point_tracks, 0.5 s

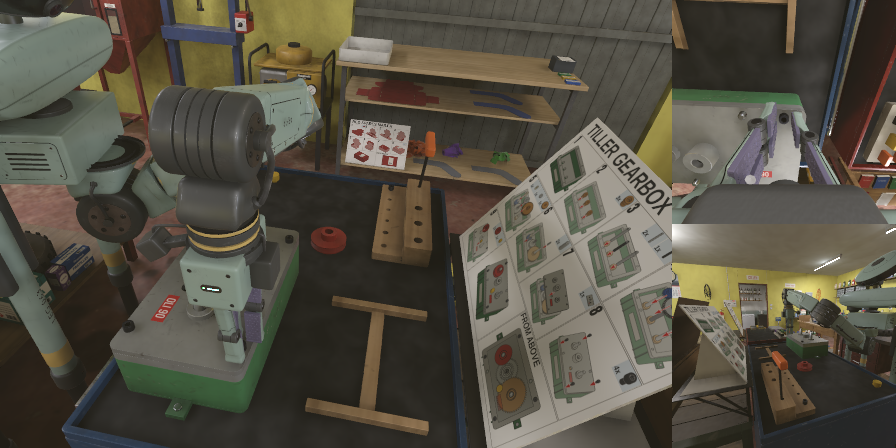R -110 129 454, -6 81 59, -14 58 -80, 19. Base. Camera 480, 6 -81 -58
0: (227.4, 256.9, 0.384)
1: (243.7, 323.7, 0.470)
2: (232.2, 351.4, 0.439)
base: (0.000, 0.000, 0.000)

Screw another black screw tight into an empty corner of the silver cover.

0: (229.9, 256.0, 0.385)
1: (225.8, 329.9, 0.461)
2: (252.9, 344.6, 0.447)
